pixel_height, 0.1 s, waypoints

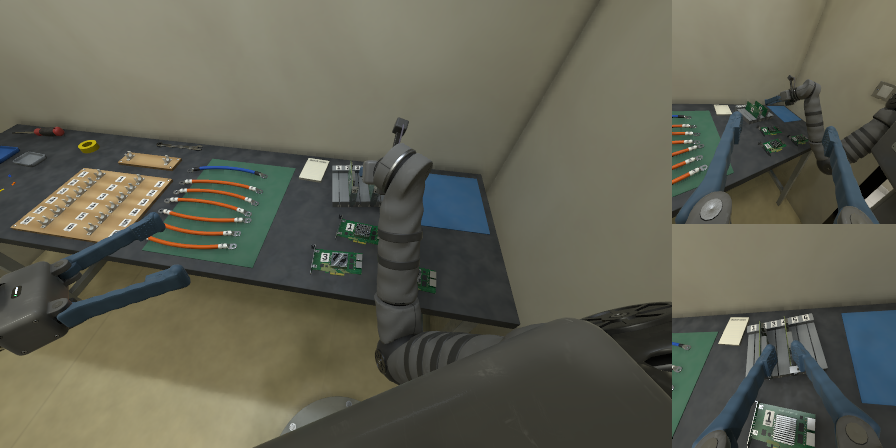R 102 445 546, -4 62 78, 100 5 1, 23. L -237 304 213, 78 7 62, 62 -17 -77, 124. Camera 572, 0 77 64, 100 0 0

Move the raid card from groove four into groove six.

R373175108500500500500
